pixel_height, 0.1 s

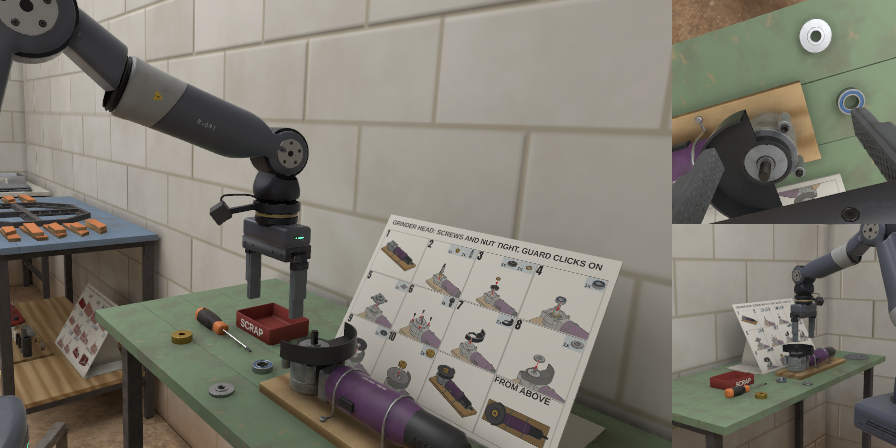R -80 252 742, 1 100 0, -68 0 74, 99. Camera 411, 1 17 98, 100 -6 0

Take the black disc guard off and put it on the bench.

R305300161500500500510
